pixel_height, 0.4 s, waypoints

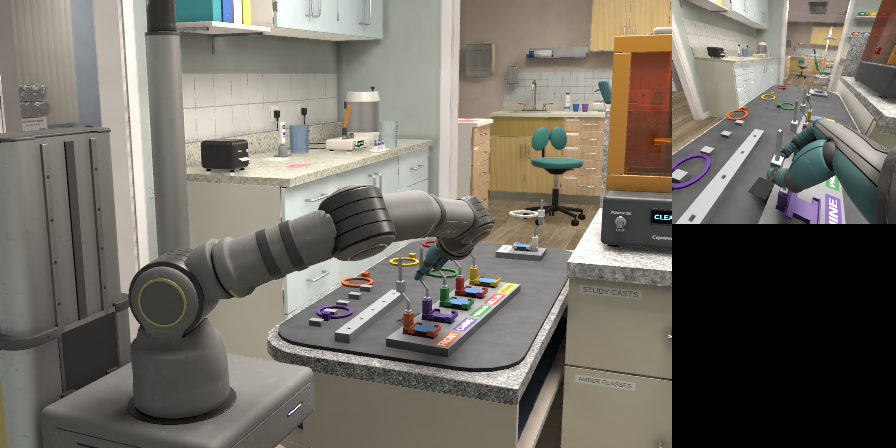R 159 369 1371, -55 76 33, 50 -1 86, 4, tips 13 28 104, 13 51 106, 6 38 53. Base. Camera 481, 0 19 98, 100 1 0

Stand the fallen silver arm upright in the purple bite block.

R421273112500500500508t500493500i499507500m500499504 B500500500
